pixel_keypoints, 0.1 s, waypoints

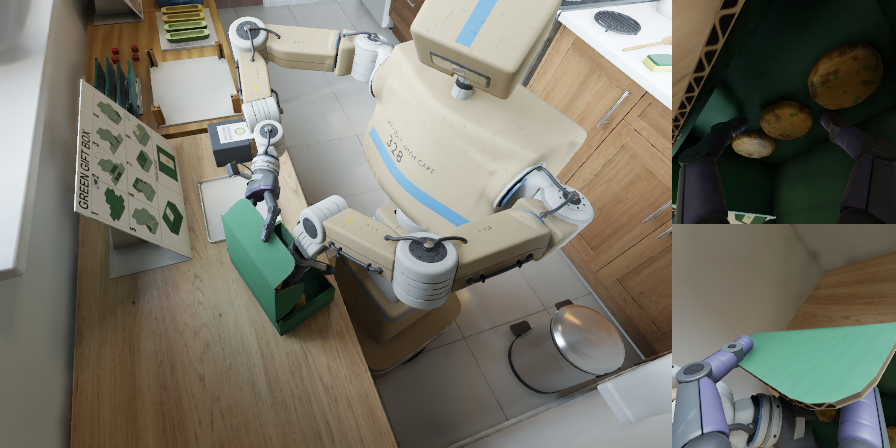R -163 30 736, -7 92 -38, -70 23 68, 53, tips 0 -40 146, 0 30 145. L -131 134 918, -39 47 79, -16 81 -56, 76, tips 0 47 146, 0 -46 147. Base. Camera 1608, 7 -57 -82

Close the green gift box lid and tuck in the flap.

R429448526432519524406530517t500502500i500506501 L462553509442610505452555510t500502500i500497501 B500499500
